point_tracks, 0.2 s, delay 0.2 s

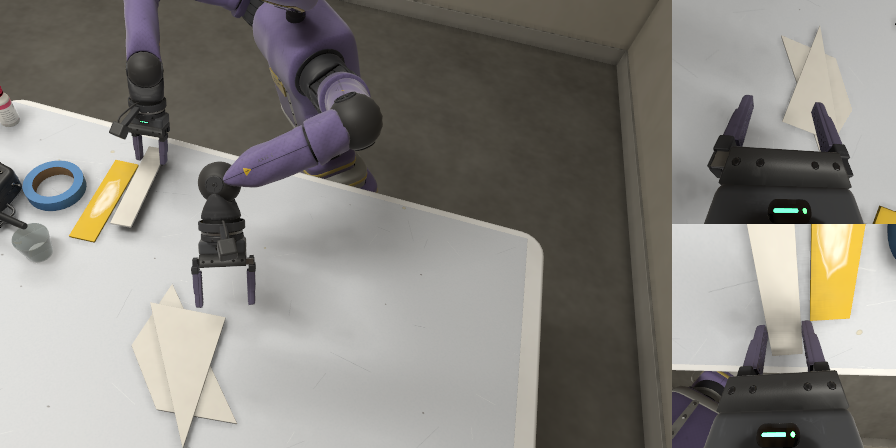R -375 -139 1095, -12 82 56, -98 -17 3, 39. L -171 114 835, 1 99 16, -99 4 -14, 68. Camera 873, 9 -58 -81
0: (146.2, 98.6, 1.027)
1: (164.6, 157.1, 1.094)
2: (136.3, 152.2, 1.096)
10: (220.7, 220.2, 0.816)
11: (195.4, 298.2, 0.829)
12: (253.2, 295.0, 0.841)

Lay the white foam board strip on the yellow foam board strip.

0: (116.6, 104.3, 1.023)
1: (134.3, 162.8, 1.089)
2: (108.4, 157.2, 1.092)
10: (220.6, 220.2, 0.816)
11: (195.4, 298.2, 0.830)
12: (253.1, 295.0, 0.841)
